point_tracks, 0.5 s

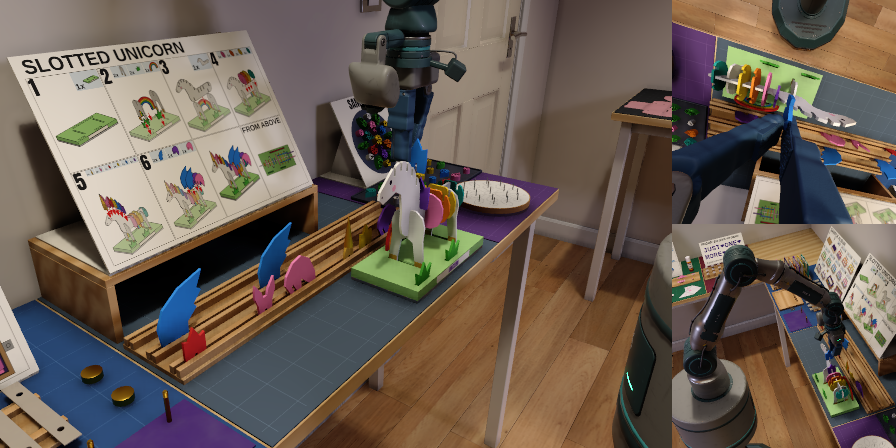R 104 -112 886, -1 92 40, -61 32 -73, 3. Base. Camera 471, 0 -91 -41
0: (406.2, 73.1, 0.837)
1: (405.7, 150.0, 0.894)
2: (398.0, 153.3, 0.877)
base: (0.000, 0.000, 0.000)

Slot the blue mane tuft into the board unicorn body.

0: (404.9, 96.1, 0.851)
1: (404.1, 170.5, 0.907)
2: (397.4, 173.7, 0.893)
